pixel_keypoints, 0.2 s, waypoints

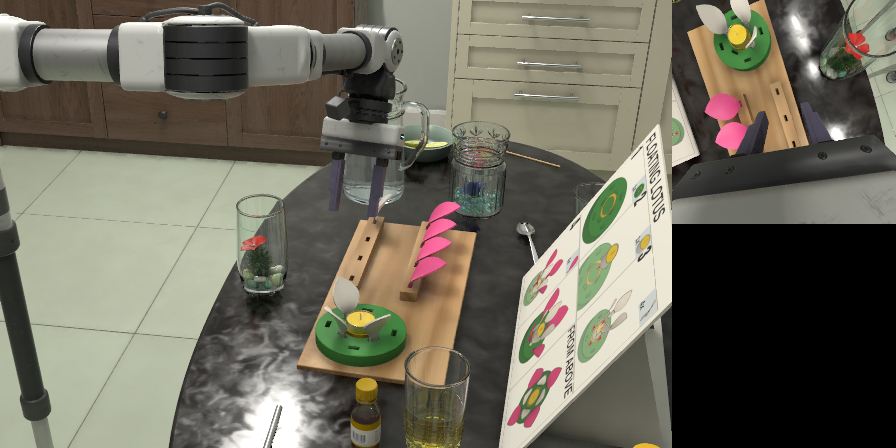R 25 -26 1353, -14 99 9, -95 -16 28, 47. Camera 742, 0 -88 -48

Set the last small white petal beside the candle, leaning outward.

R518333518542456524497457509
